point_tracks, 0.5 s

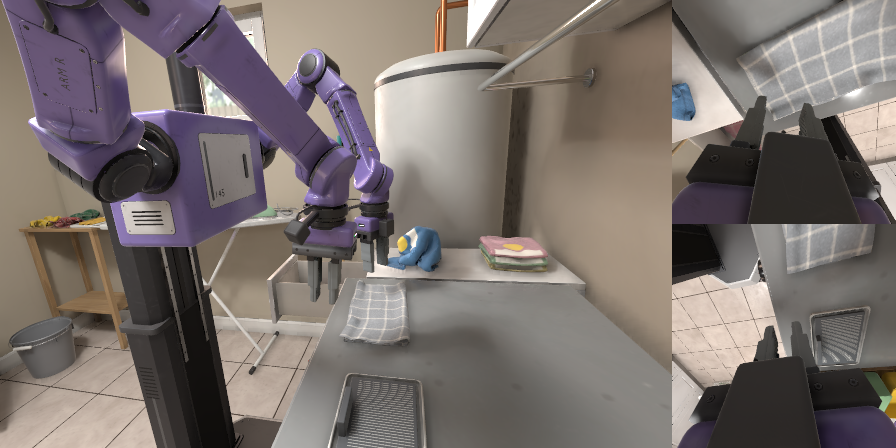R -19 116 512, -2 96 27, 97 8 -22, 21. L 98 97 750, 6 97 24, -70 21 -68, 45. Base. Camera 1222, -6 -97 -25
0: (324.6, 223.4, 0.480)
1: (312.0, 290.4, 0.516)
2: (335.4, 293.6, 0.508)
10: (373.4, 214.9, 0.721)
11: (366.4, 266.4, 0.728)
12: (382.5, 258.4, 0.772)
base: (0.000, 0.000, 0.000)

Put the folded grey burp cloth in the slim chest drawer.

0: (324.6, 223.3, 0.480)
1: (312.0, 290.4, 0.516)
2: (335.4, 293.6, 0.508)
10: (376.3, 222.7, 0.752)
11: (373.9, 273.1, 0.750)
12: (380.6, 264.0, 0.808)
